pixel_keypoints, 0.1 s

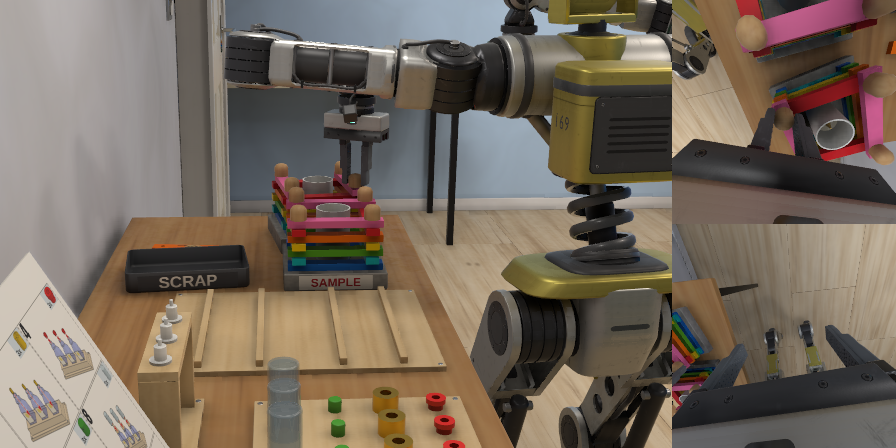R 349 -235 1780, -1 96 28, 98 -5 19, 110. L 36 -86 1680, -1 96 28, -92 -11 37, 26. Base. Camera 509, 1 -96 -28

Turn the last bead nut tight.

R680227500 L519333500505428501533431499
